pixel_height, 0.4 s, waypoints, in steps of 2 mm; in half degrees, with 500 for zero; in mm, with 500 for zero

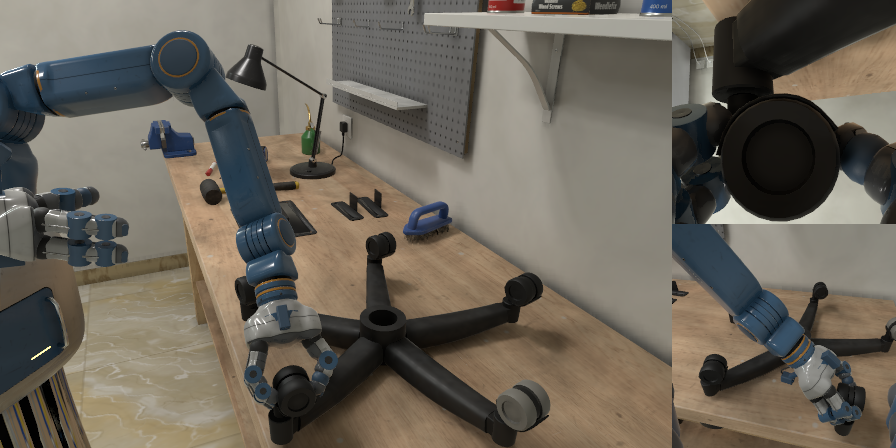R -278 222 535, 81 17 56, 56 5 -83, 115, tips 0 -72 116, 15 70 117, -15 70 117. L -61 474 542, 22 66 -72, 96 -3 26, 43, tips 0 32 115, 16 -34 117, -17 -32 117. Camera 1447, 0 40 92, 100 1 0

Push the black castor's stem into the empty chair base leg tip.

R093216612 L292385486500500500528t500517501i499487500m501486500
